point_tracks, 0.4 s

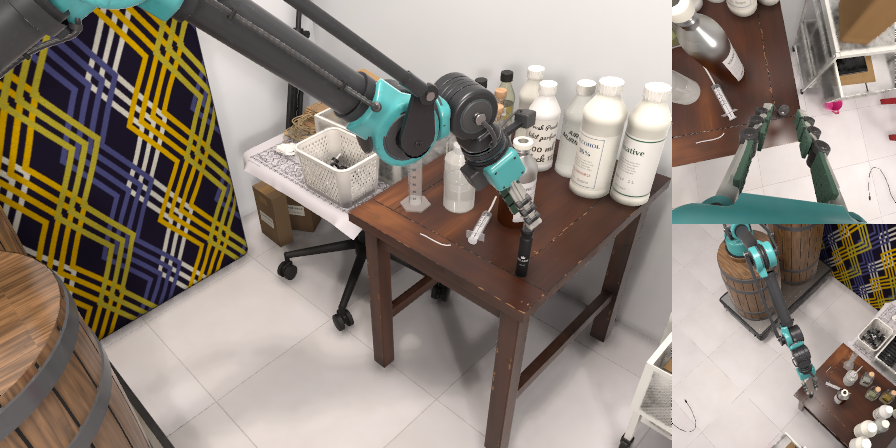R 308 -22 944, 54 55 64, 36 55 -76, 35. Camera 727, -9 -79 -60
0: (495.7, 165.1, 0.866)
1: (511.7, 200.9, 0.964)
2: (531.7, 218.4, 0.923)

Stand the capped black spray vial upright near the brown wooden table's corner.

0: (481.4, 130.7, 0.819)
1: (499.7, 172.0, 0.917)
2: (520.2, 189.1, 0.876)
